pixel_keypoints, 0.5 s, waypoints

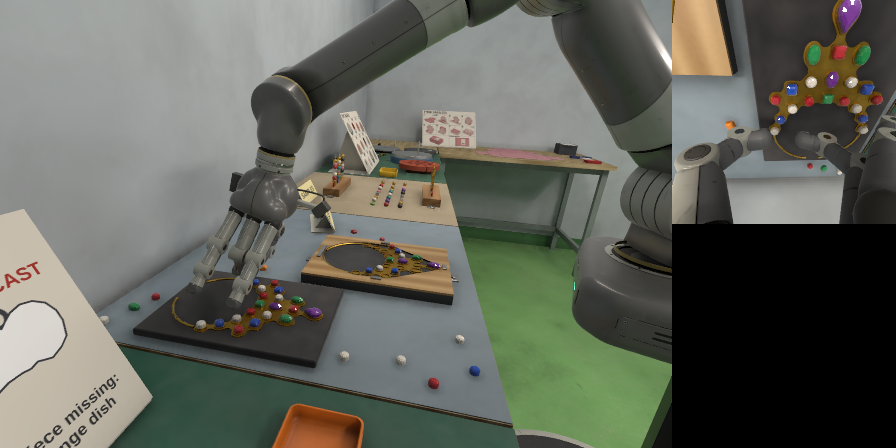R -143 74 633, -26 91 32, -24 26 -93, 28, tips 0 -27 158, 30 123 159, 0 24 160, -30 125 157. Base. Camera 1134, 5 -94 -33

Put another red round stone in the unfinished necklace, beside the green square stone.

R344483448333570448314585451t500500501i500502498m500500500r500500500 B500500500
